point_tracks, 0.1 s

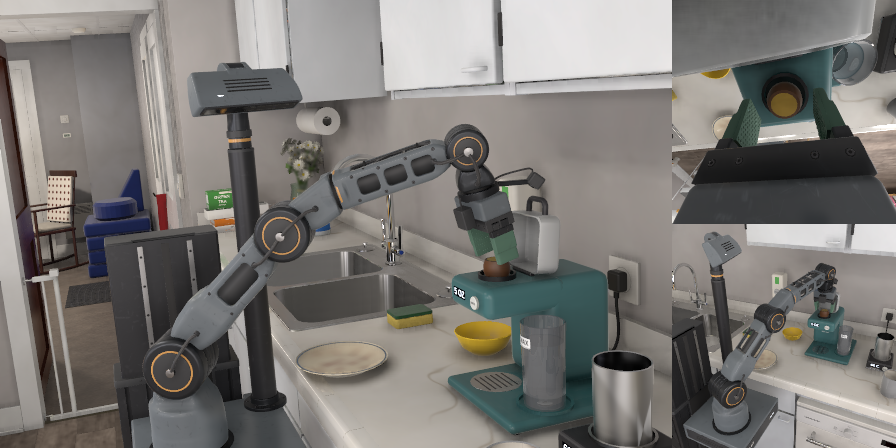R 274 45 1258, 31 92 24, 30 15 -94, 66. Camera 550, -7 -98 -18
0: (475.7, 184.4, 1.229)
1: (482.0, 244.9, 1.299)
2: (507.0, 254.0, 1.218)

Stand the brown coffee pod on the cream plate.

0: (478.2, 194.1, 1.235)
1: (484.4, 253.8, 1.304)
2: (509.5, 263.5, 1.223)
